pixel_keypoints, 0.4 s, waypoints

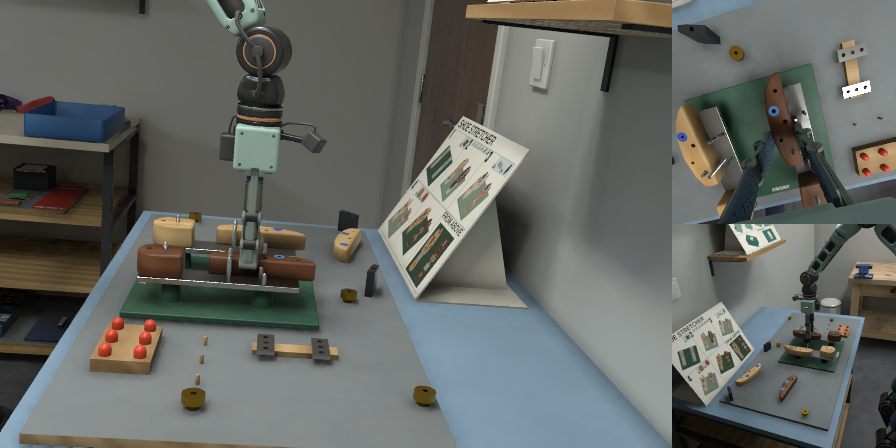R -125 36 1130, -10 96 25, 7 26 -96, 36. Base. Camera 1229, 10 -96 -25

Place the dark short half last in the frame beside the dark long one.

R419414500414525506412546493 B500500500
